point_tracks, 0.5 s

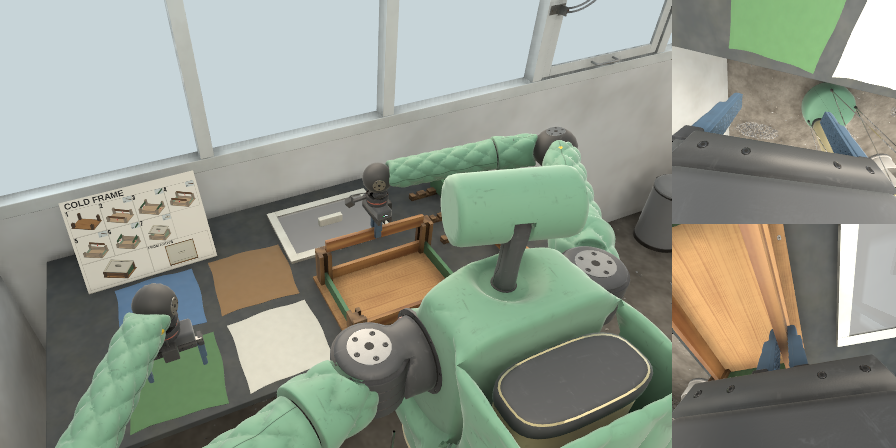R 127 26 1675, 3 77 63, -39 -57 72, 12. L -359 325 1200, 3 77 63, 92 -27 28, 110. Base. Camera 1235, -3 -77 -63
0: (375.8, 200.8, 1.599)
1: (377.4, 234.1, 1.664)
2: (372.9, 228.3, 1.687)
10: (164.3, 332.2, 1.124)
11: (205.1, 356.6, 1.218)
12: (147.4, 376.2, 1.181)
base: (0.000, 0.000, 0.000)

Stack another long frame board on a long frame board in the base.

0: (375.4, 208.2, 1.616)
1: (376.4, 239.7, 1.685)
2: (373.5, 235.9, 1.700)
10: (164.2, 332.2, 1.124)
11: (205.0, 356.6, 1.218)
12: (147.3, 376.3, 1.181)
